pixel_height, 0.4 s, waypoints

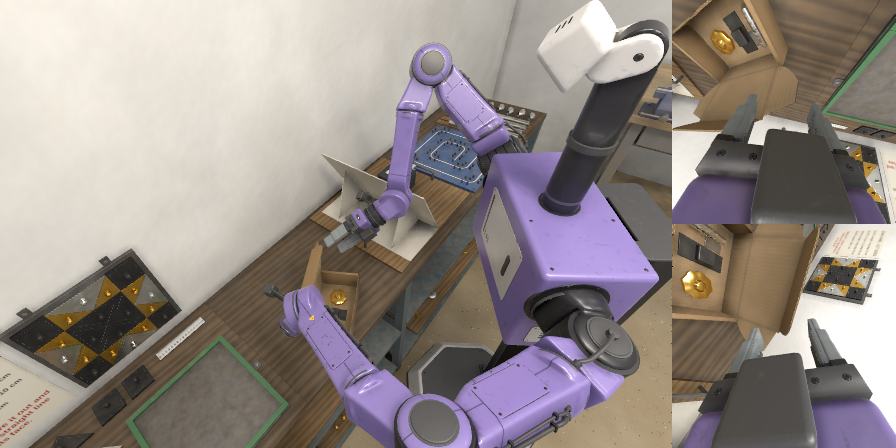R -65 737 630, -82 53 -23, -43 -82 -37, 65. L -165 787 429, -24 89 38, -69 11 -71, 73. Base. Camera 976, -6 72 69, 100 9 0

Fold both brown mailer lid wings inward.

R333231233547451502505 L298318189
